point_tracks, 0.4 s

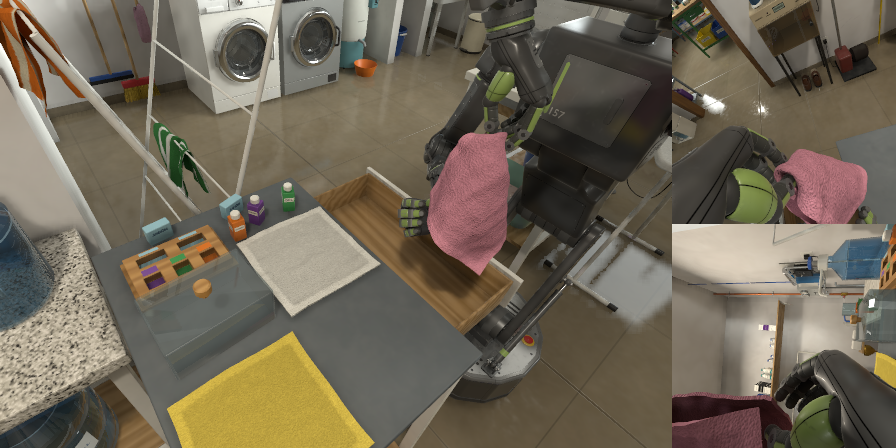R 172 -29 668, 5 2 -100, -100 -3 -5, 26, tips 15 26 124, 21 67 125, 4 67 126, -12 68 122, -28 70 109. L 234 -131 560, -26 68 69, -79 -56 26, 0, tips 22 -52 118, 21 -68 125, 5 -43 123, -13 -50 121, -28 -52 109. Base. Camera 1495, 6 -72 -70
0: (413.1, 208.1, 0.787)
1: (442.9, 207.4, 0.669)
2: (418.0, 206.5, 0.666)
3: (0.015, 0.026, 0.124)
4: (0.021, 0.067, 0.125)
5: (0.004, 0.067, 0.126)
6: (-0.012, 0.068, 0.122)
7: (-0.028, 0.070, 0.109)
10: (540.7, 58.1, 0.477)
11: (484.0, 132.8, 0.563)
12: (495.9, 139.5, 0.558)
13: (0.022, -0.052, 0.118)
14: (0.021, -0.068, 0.125)
15: (0.005, -0.043, 0.123)
16: (-0.013, -0.050, 0.121)
17: (-0.028, -0.052, 0.109)
base: (0.000, 0.000, 0.000)

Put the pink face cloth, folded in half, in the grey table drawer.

0: (415.0, 201.5, 0.776)
1: (445.7, 199.7, 0.657)
2: (420.1, 198.8, 0.655)
10: (540.8, 57.9, 0.477)
11: (484.2, 132.8, 0.563)
12: (496.0, 139.4, 0.558)
13: (0.020, -0.067, 0.109)
14: (0.020, -0.053, 0.120)
15: (0.005, -0.037, 0.119)
17: (-0.028, -0.053, 0.109)
